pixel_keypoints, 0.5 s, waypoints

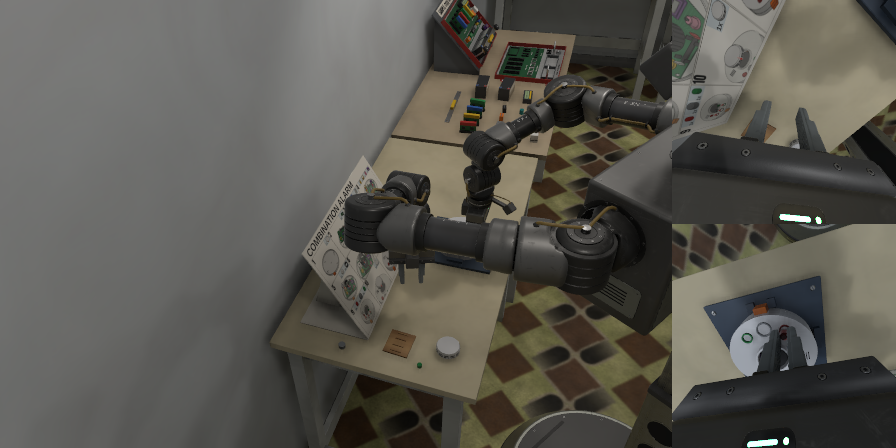R 395 33 1686, 9 75 65, -38 63 -68, 11. L 193 138 1540, 9 75 65, 100 -4 -8, 36. Base. Camera 1227, -9 -76 -65

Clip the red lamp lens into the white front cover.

R642470504639517502638523506 L574528500 B500500500
